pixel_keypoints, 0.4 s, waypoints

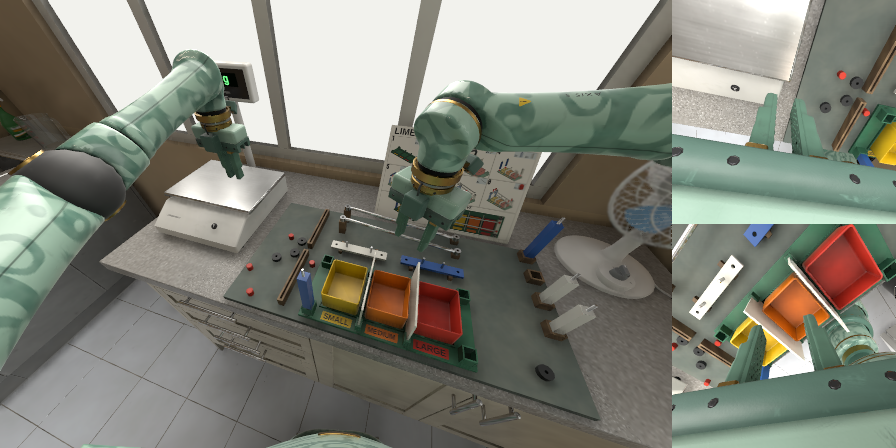R 144 24 426, -1 72 70, 66 53 -53, 40. L -262 -133 580, 0 71 70, 95 21 -22, 16. Base. Camera 531, 0 -72 -70

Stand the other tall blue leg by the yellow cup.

R673425592630487581652516568 L381352500 B500500500
